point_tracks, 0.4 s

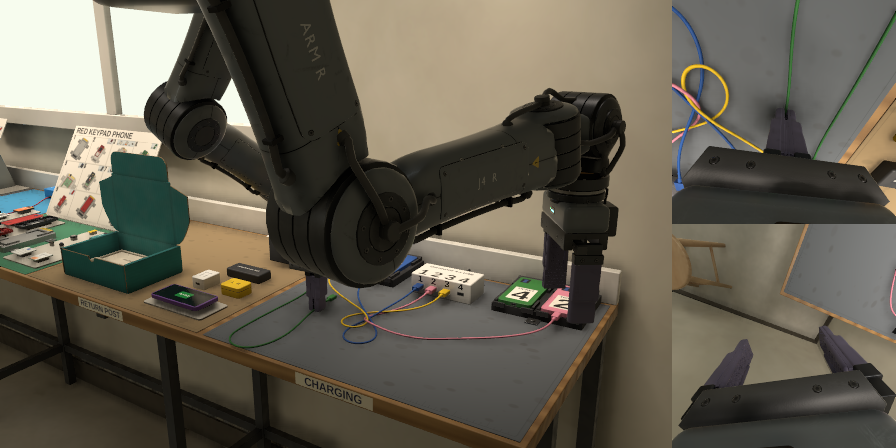R 282 86 777, 2 96 29, 4 -29 96, 94. L -37 158 1268, 2 96 29, -86 -13 49, 2. Base. Camera 526, -3 -96 -29
0: (574.0, 198.5, 0.743)
1: (581.5, 313.3, 0.722)
2: (552.3, 276.5, 0.832)
10: (314.3, 245.3, 1.233)
11: (311.5, 301.2, 1.273)
12: (321.0, 303.3, 1.262)
base: (0.000, 0.000, 0.000)

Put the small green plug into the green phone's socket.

0: (573.8, 198.5, 0.743)
1: (581.3, 313.3, 0.723)
2: (552.1, 276.5, 0.832)
10: (303.9, 250.8, 1.203)
11: (298.4, 307.5, 1.245)
12: (314.1, 310.6, 1.230)
